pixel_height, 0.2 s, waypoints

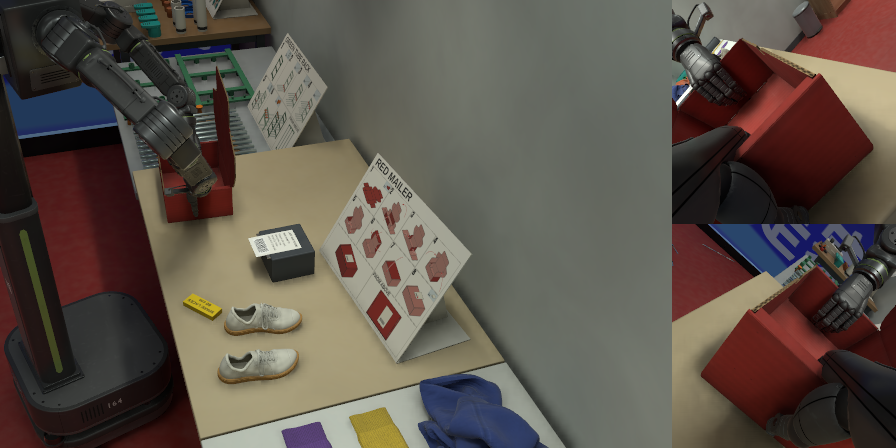R -331 1211 1644, 1 100 -1, -25 2 97, 3, tips 13 36 105, 14 51 104, 4 52 103, -11 52 102, -24 52 92. L -392 1223 1878, 3 100 3, -23 -2 97, 12, tips 14 -23 105, 18 -47 103, 4 -48 104, -10 -45 102, -24 -46 91. Base. Camera 1241, 2 60 80, 100 -4 0

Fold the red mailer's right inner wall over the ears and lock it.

R194210031502502501497t500509494i503484494m500484491r502483492l504487496 L185169005497499503488t500490497i500500500m500500500r500499500l501500500 B500500500
